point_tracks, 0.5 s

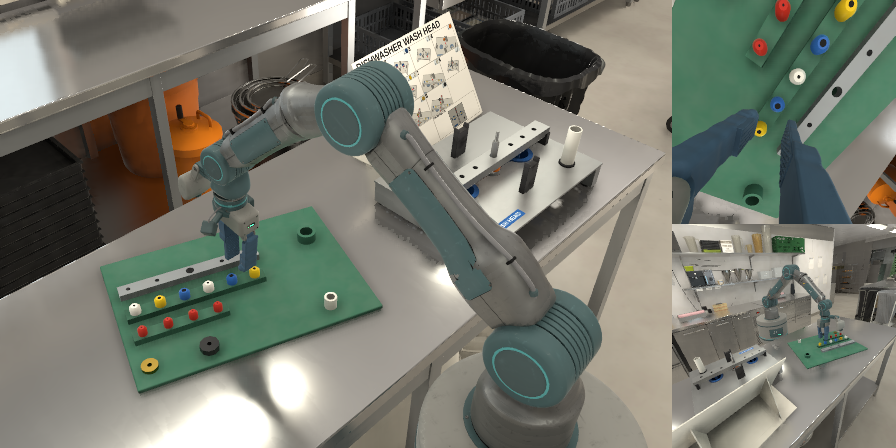R -209 60 1418, -6 71 70, -70 -53 48, 33. Base. Camera 1041, 1 -77 -64
0: (230.4, 209.6, 1.334)
1: (241.1, 259.6, 1.405)
2: (224.9, 245.2, 1.430)
base: (0.000, 0.000, 0.000)

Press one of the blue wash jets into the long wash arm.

0: (223.8, 214.5, 1.331)
1: (234.1, 264.4, 1.402)
2: (218.0, 249.8, 1.427)
